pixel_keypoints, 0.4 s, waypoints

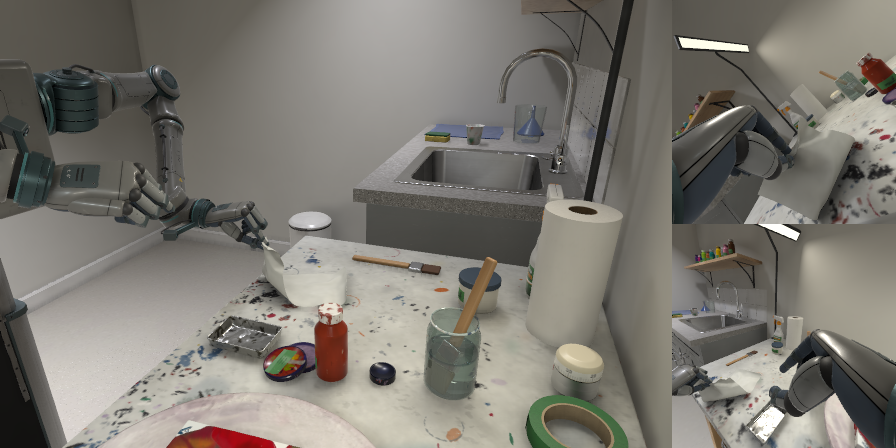R -257 -20 622, 27 45 85, 95 -27 -16, 9, tips 15 28 122, 15 67 123, 6 37 87, -9 32 78, -19 32 71. L -155 41 946, 69 70 17, -70 59 41, 0, tips 13 -41 123, 18 -51 120, 7 -33 71, -8 -29 64, -17 -31 57. Camera 476, -2 -93 -37

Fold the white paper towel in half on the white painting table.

R255406500311481500327473501t500499500i500500500m500500501r500499499l500500501 L370493518411551511417539508t504484494i502508497m501500499r499499499l501500501
